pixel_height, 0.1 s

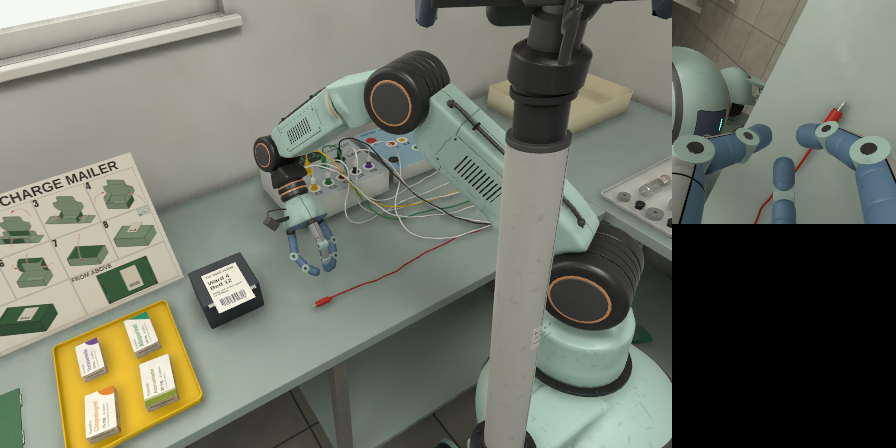R -65 690 670, 34 71 -62, -33 71 62, 23, tips 0 -19 146, 17 10 147, -17 10 147. Base. Camera 785, -4 65 76, 100 6 0

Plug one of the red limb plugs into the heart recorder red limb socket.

R328264095500529500501t500500500i500500500m500500499 B500500500
